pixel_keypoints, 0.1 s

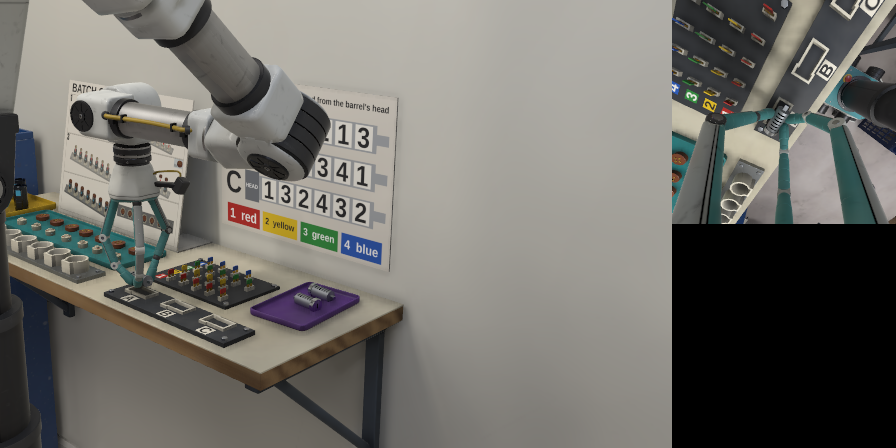R -334 95 1367, -3 96 29, -64 20 -74, 14, tips 0 -23 199, 5 5 198, -9 5 197. Camera 524, 3 -96 -28

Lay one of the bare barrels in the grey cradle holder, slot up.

R302485500310584496299589503t500514497i500490498m499494499
